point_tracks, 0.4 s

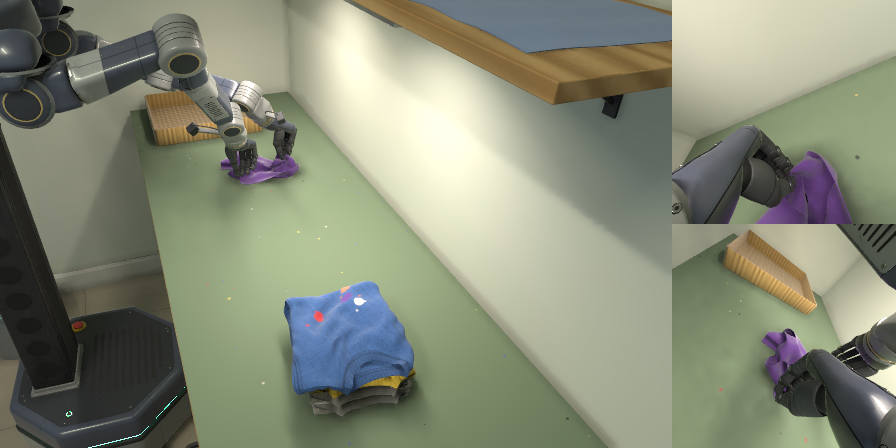R -281 -147 1527, -2 83 56, 0 -56 83, 0, tips 15 45 124, 21 54 125, 3 50 125, -13 51 122, -28 53 109. L -152 -212 1631, -1 83 56, -69 40 -60, 0, tips 15 -32 124, 21 -47 125, 4 -46 125, -13 -47 122, -28 -49 109. Base. Camera 1563, 1 -83 -56
0: (232.7, 132.3, 1.460)
1: (235.9, 172.9, 1.519)
2: (237.0, 169.5, 1.535)
3: (0.015, 0.045, 0.124)
4: (0.021, 0.054, 0.125)
5: (0.003, 0.050, 0.125)
6: (-0.013, 0.051, 0.122)
7: (-0.028, 0.053, 0.109)
10: (283.1, 116.2, 1.564)
11: (282.4, 154.4, 1.625)
12: (287.4, 152.2, 1.637)
13: (0.015, -0.032, 0.124)
14: (0.021, -0.047, 0.125)
15: (0.004, -0.046, 0.125)
16: (-0.013, -0.047, 0.122)
17: (-0.028, -0.049, 0.109)
base: (0.000, 0.000, 0.000)

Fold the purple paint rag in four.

0: (235.4, 130.3, 1.463)
1: (238.4, 173.1, 1.513)
2: (240.6, 164.0, 1.554)
3: (0.015, 0.022, 0.125)
4: (0.021, 0.070, 0.126)
5: (0.004, 0.070, 0.126)
6: (-0.013, 0.072, 0.122)
7: (-0.028, 0.071, 0.110)
10: (283.1, 116.3, 1.564)
11: (282.5, 154.4, 1.625)
12: (287.4, 152.3, 1.637)
13: (0.016, -0.043, 0.121)
14: (0.020, -0.041, 0.123)
15: (0.004, -0.044, 0.124)
16: (-0.013, -0.048, 0.122)
17: (-0.028, -0.050, 0.109)
